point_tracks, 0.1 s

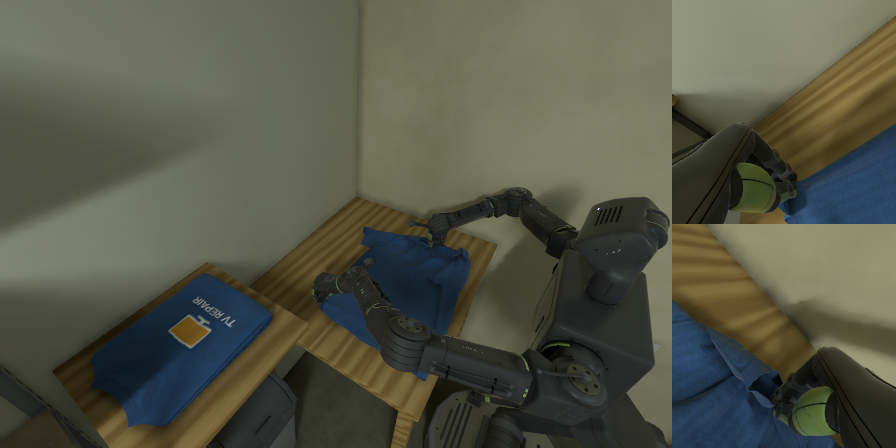R 404 86 1375, 5 77 64, 31 -62 72, 0, tips 14 44 124, 23 51 126, 4 46 124, -12 47 122, -28 49 109. L -38 246 1122, -15 71 68, 82 48 -32, 0, tips 15 -39 125, 21 -52 126, 2 -49 126, -13 -47 121, -28 -49 109. Base. Camera 1745, -2 -80 -60
0: (433.9, 221.5, 1.298)
1: (429.6, 244.7, 1.368)
2: (430.1, 241.6, 1.382)
3: (0.014, 0.044, 0.124)
4: (0.023, 0.051, 0.126)
5: (0.004, 0.046, 0.124)
6: (-0.012, 0.047, 0.122)
7: (-0.028, 0.049, 0.109)
10: (328.7, 272.6, 1.040)
11: (326.5, 295.2, 1.119)
12: (321.8, 292.0, 1.126)
13: (0.015, -0.039, 0.125)
14: (0.021, -0.052, 0.126)
15: (0.002, -0.049, 0.126)
16: (-0.013, -0.047, 0.121)
17: (-0.028, -0.049, 0.109)
base: (0.000, 0.000, 0.000)

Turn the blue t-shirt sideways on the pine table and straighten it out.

0: (435.2, 218.7, 1.289)
1: (431.3, 241.6, 1.362)
2: (431.8, 238.4, 1.376)
3: (0.019, 0.073, 0.109)
4: (0.019, 0.031, 0.117)
5: (0.005, 0.040, 0.121)
7: (-0.028, 0.050, 0.109)
10: (328.6, 272.6, 1.040)
11: (326.4, 295.2, 1.119)
12: (321.8, 292.0, 1.125)
13: (0.019, -0.073, 0.109)
14: (0.019, -0.032, 0.117)
15: (0.004, -0.040, 0.121)
